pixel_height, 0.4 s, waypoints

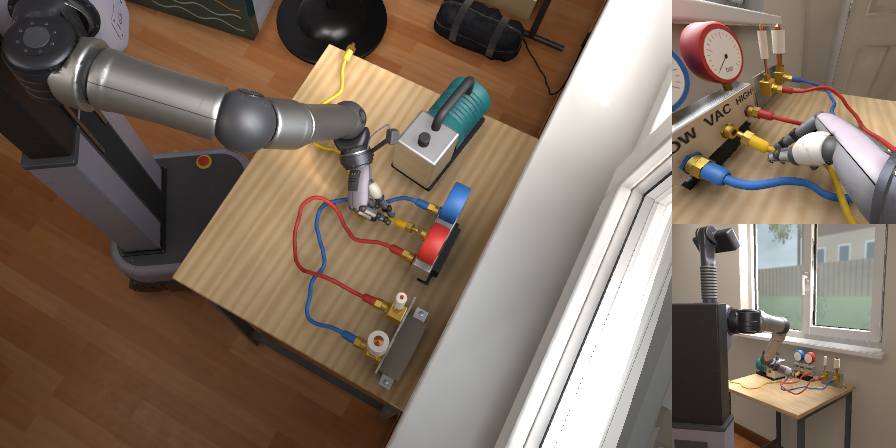R 79 1053 402, 67 66 -34, -49 5 -87, 0, tips 13 33 106, 13 49 107, 6 38 53, -8 37 46. Base. Camera 1101, -2 94 34, 100 2 0

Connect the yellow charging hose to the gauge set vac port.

R391217048t501519494i503480493m500500500r500500500 B500500500
